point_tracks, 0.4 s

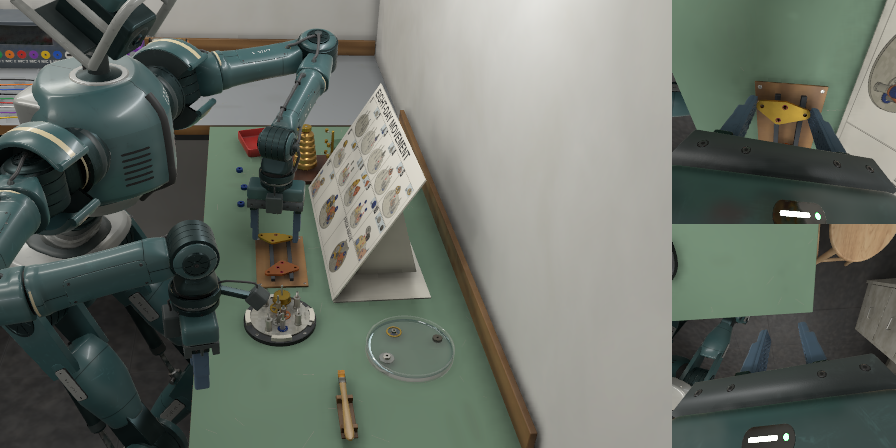R -195 207 1116, -5 83 55, 26 54 -80, 40. L -124 21 1607, -6 84 54, 100 8 -1, 71. Base. Camera 935, 5 -84 -55
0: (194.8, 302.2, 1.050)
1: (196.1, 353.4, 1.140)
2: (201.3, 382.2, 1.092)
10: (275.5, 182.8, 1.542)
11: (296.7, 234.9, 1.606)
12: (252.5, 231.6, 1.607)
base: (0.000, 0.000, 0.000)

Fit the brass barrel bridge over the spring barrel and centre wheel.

10: (277.5, 184.1, 1.482)
11: (296.4, 238.0, 1.547)
12: (256.4, 234.9, 1.548)
